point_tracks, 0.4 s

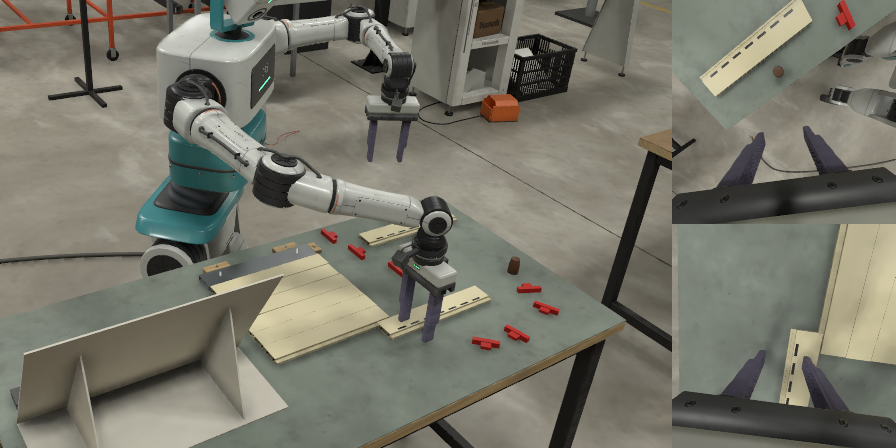R 164 207 1618, -8 86 51, -57 -46 68, 65. L 128 -178 2063, -9 80 59, -99 0 -16, 68. Base. Camera 1006, 8 -86 -50
0: (423.2, 275.9, 1.557)
1: (428.5, 335.5, 1.589)
2: (402.1, 313.0, 1.647)
10: (390.0, 114.8, 1.993)
11: (367.4, 155.0, 2.056)
12: (400.1, 155.4, 2.070)
base: (0.000, 0.000, 0.000)

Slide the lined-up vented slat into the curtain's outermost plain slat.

0: (400.3, 285.5, 1.527)
1: (406.3, 346.0, 1.559)
2: (380.3, 322.8, 1.617)
